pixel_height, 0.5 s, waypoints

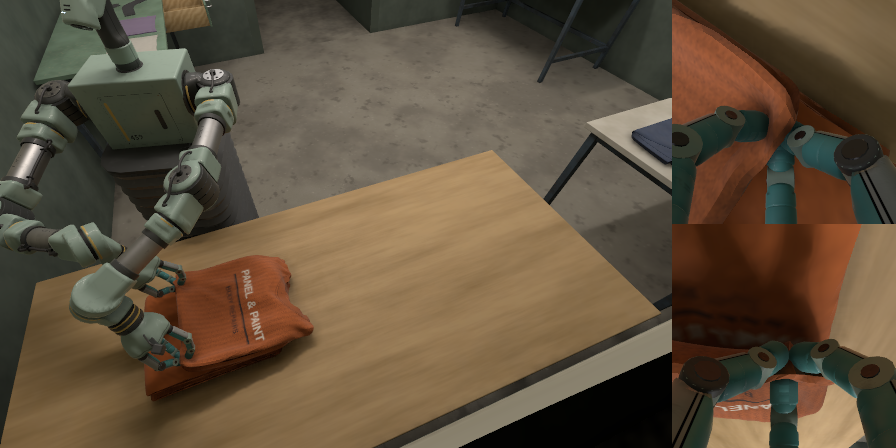R -445 771 396, 38 92 7, 10 -11 99, 4, tips 0 -5 147, 7 8 146, -12 7 142. L -377 770 207, 37 90 -23, -13 -19 -97, 2, tips 0 3 146, 15 -10 145, -4 -5 148. Base. Camera 893, -2 79 61, 100 2 0

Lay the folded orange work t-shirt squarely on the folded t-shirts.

R175284122500500500526t500530477i467477468m526486481 L179358122500500500537t500472478i468520474m536524463 B508433500
